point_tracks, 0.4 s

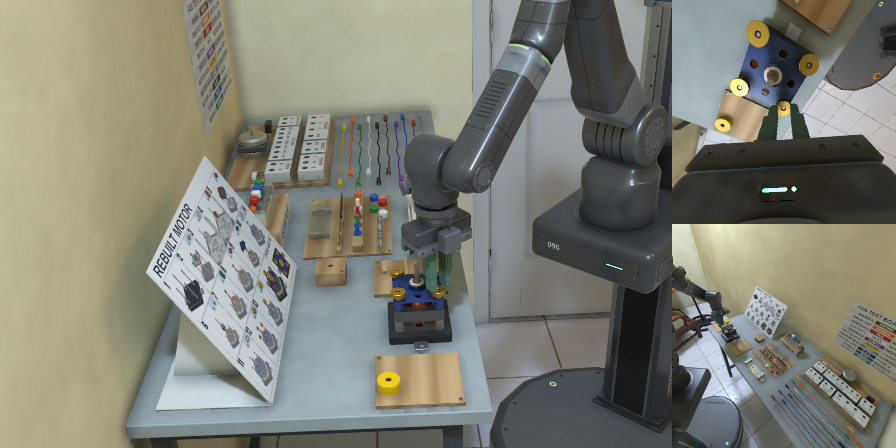R 173 97 1291, 9 87 48, 85 -32 41, 17. Base. Camera 826, -9 -88 -47
0: (435.2, 217.9, 1.234)
1: (428.3, 283.9, 1.284)
2: (446.0, 276.3, 1.299)
base: (0.000, 0.000, 0.000)

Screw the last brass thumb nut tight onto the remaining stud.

0: (434.8, 217.7, 1.234)
1: (429.2, 283.2, 1.284)
2: (444.4, 276.6, 1.298)
